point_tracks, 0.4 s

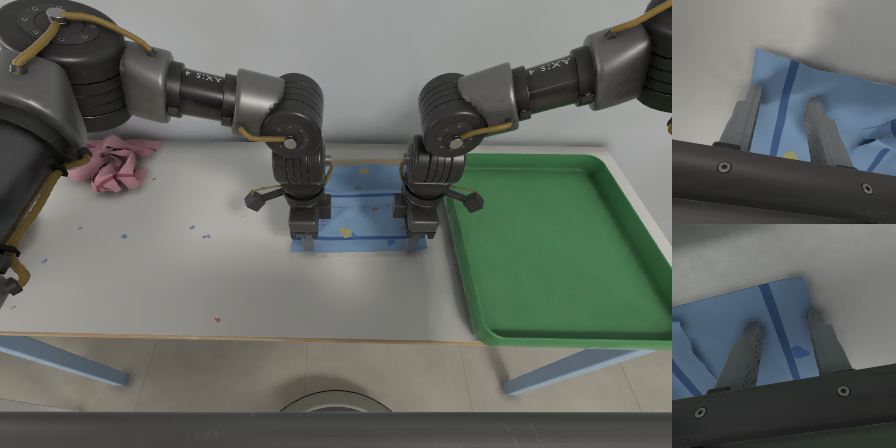R 147 23 655, 0 58 82, -2 82 -58, 40. L -53 23 654, 0 58 82, 2 -82 58, 38. Base. Head 0 55. Camera 565, 0 -57 -82
0: (420.7, 196.1, 0.556)
1: (406.2, 222.3, 0.672)
2: (409.4, 247.2, 0.637)
10: (303.8, 196.3, 0.556)
11: (309.5, 222.7, 0.671)
12: (307.6, 247.0, 0.638)
base: (0.000, 0.000, 0.000)
head: (0.001, 0.959)

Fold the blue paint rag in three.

0: (420.4, 196.9, 0.559)
1: (406.0, 222.9, 0.674)
2: (409.1, 247.7, 0.639)
10: (303.7, 196.9, 0.556)
11: (309.5, 223.1, 0.671)
12: (307.6, 247.5, 0.637)
head: (0.002, 0.959)
